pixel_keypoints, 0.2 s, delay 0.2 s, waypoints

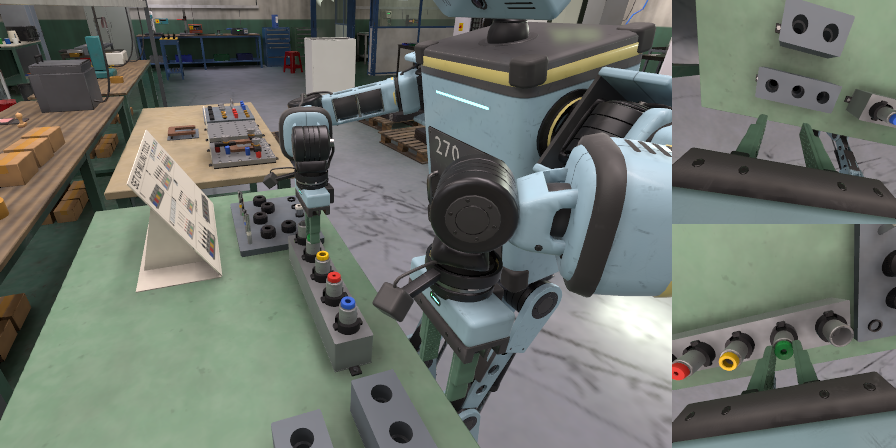R -52 23 874, -1 88 48, -32 -46 83, 25. L 120 163 442, 0 88 48, -31 -46 83, 46. Base. Camera 1413, 1 -88 -48

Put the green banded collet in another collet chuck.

R475441500477517512474511489 L621586500590682500621749500 B500500500
